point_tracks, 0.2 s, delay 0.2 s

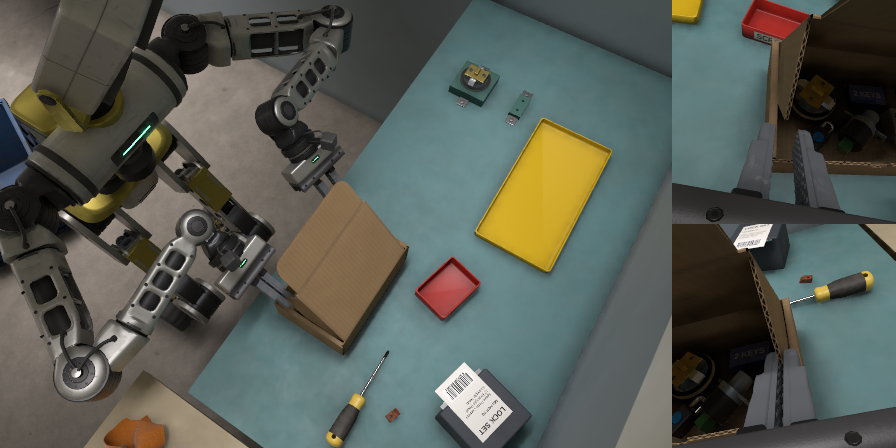R -91 138 1016, 75 63 21, -56 77 -31, 2. L 11 -45 1084, 57 72 40, -67 69 -28, 16. Base. Camera 1099, -3 -41 -91
0: (233.5, 258.1, 0.991)
1: (288.8, 293.3, 1.020)
2: (281.7, 303.2, 1.013)
10: (304.6, 152.5, 1.035)
11: (334.5, 206.1, 1.079)
12: (347.0, 193.5, 1.089)
base: (0.000, 0.000, 0.000)

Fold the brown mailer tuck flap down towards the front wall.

0: (233.8, 258.2, 0.991)
1: (289.4, 292.9, 1.021)
2: (281.6, 303.8, 1.013)
10: (324.5, 126.1, 1.034)
11: (341.0, 185.7, 1.080)
12: (356.8, 176.8, 1.087)
